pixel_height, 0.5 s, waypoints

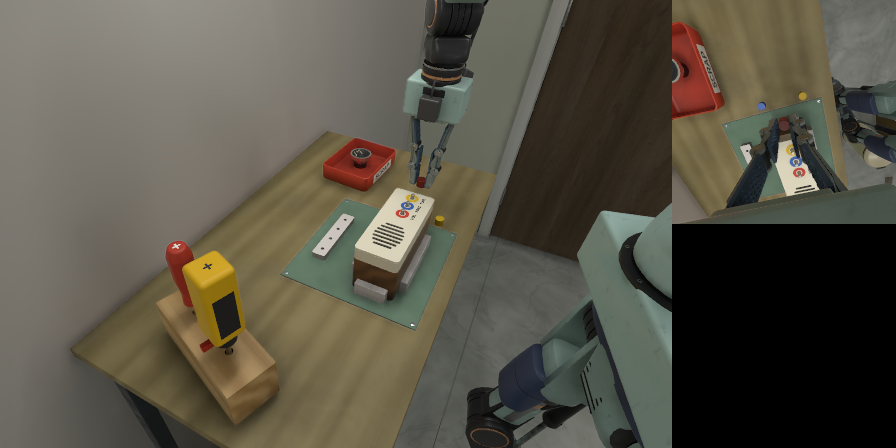R 174 412 650, 0 100 0, 89 0 -47, 17. Camera 525, 1 64 77, 100 -2 0

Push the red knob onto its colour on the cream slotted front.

R411169167500500499484
